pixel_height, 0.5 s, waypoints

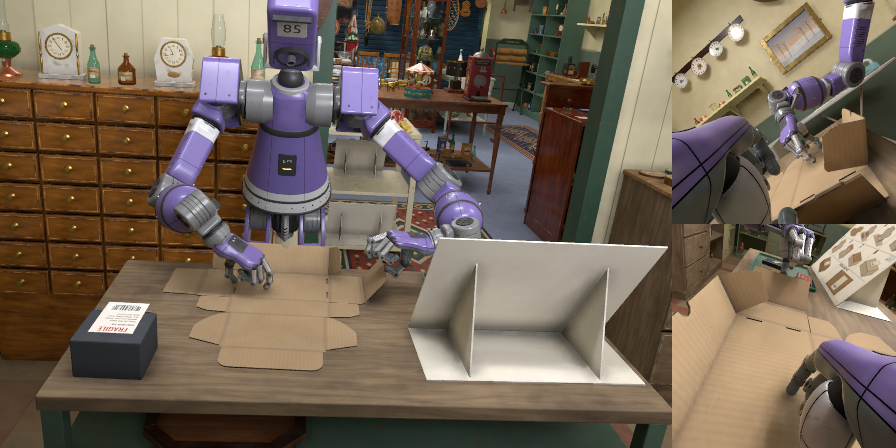R -158 618 1293, 7 96 26, 97 0 -26, 43, tips 16 7 119, 15 86 120, 6 43 74, -10 40 66. L 133 564 1307, -61 78 -10, 78 62 12, 23, tips 17 -21 105, 16 -74 108, 6 -44 75, -10 -40 66. Base. Camera 630, 2 33 94, 100 -7 0

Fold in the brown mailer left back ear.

R249285004501500501496t497502500i500497501m500500499r500499500 L377259086500500504501t500501502i500500500m500500500r500500499 B500500500
